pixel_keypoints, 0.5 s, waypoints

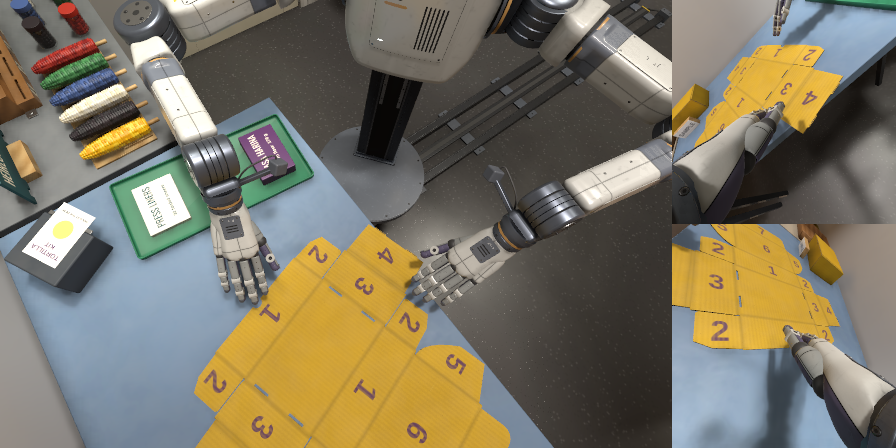R -171 49 714, -7 28 96, 24 94 -25, 29, tips 56 104 75, 26 141 101, 5 153 102, -18 145 98, -40 122 85. L 244 79 725, 3 32 95, 86 -49 14, 28, tips 55 -104 75, 26 -141 101, 4 -153 102, -17 -145 97, -40 -122 85. Base. Camera 1537, 5 -36 -93

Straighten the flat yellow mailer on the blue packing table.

R409521553418526543421555546t500500500i501504496m499499500r500500500l500500500 L629541551620552543600571543t500500500i501496495r499500500l500500500 B500500500
